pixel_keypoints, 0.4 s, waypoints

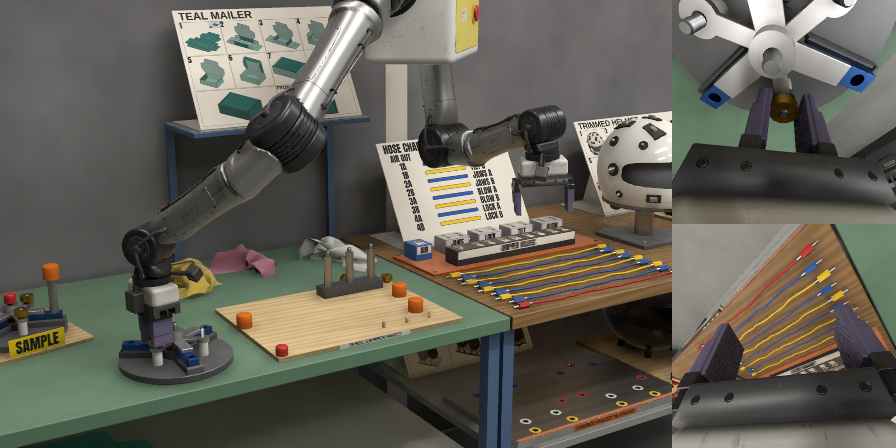R 432 -36 1927, 7 96 27, -100 6 6, 94. L -324 202 1664, 2 97 25, 65 18 -74, 27. Base. Camera 672, -2 -97 -25

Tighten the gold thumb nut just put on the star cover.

R704389500 L315569500322669500317659499 B500500500
